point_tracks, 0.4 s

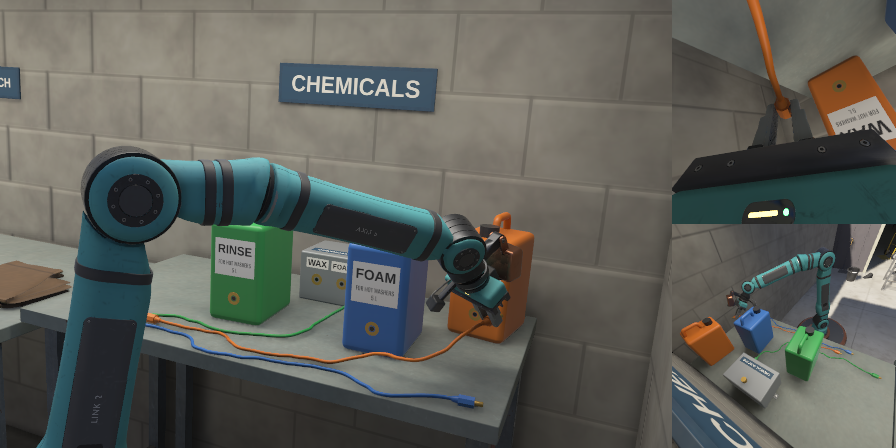R 303 182 1225, 42 66 62, -59 -32 74, 19. Camera 520, 6 -98 -20
0: (472.0, 278.9, 1.151)
1: (497.4, 320.0, 1.211)
2: (481.8, 311.4, 1.240)

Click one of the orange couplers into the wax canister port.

0: (454.5, 292.7, 1.227)
1: (467.9, 317.4, 1.319)
2: (459.4, 313.7, 1.329)
